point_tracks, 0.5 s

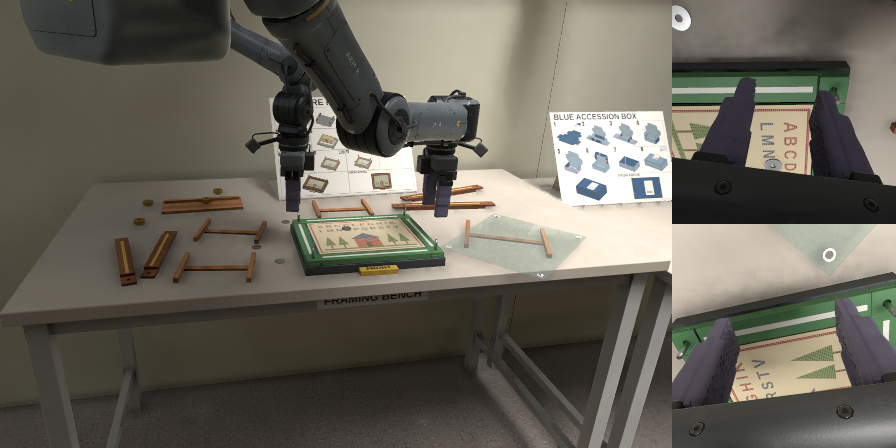R 223 -41 1173, -3 93 36, 17 36 -92, 71. L -96 -48 1168, -3 93 36, -1 -36 93, 42. Base. Camera 485, 3 -93 -37
0: (439.1, 152.5, 1.129)
1: (427.0, 198.2, 1.215)
2: (440.9, 211.6, 1.131)
10: (292.2, 148.9, 1.125)
11: (293.3, 197.1, 1.197)
12: (291.5, 206.0, 1.140)
base: (0.000, 0.000, 0.000)

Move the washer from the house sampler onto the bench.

0: (438.8, 152.5, 1.130)
1: (426.8, 198.2, 1.215)
2: (440.7, 211.6, 1.131)
10: (292.0, 148.9, 1.125)
11: (293.0, 197.0, 1.197)
12: (291.2, 205.9, 1.140)
base: (0.020, 0.068, -0.212)
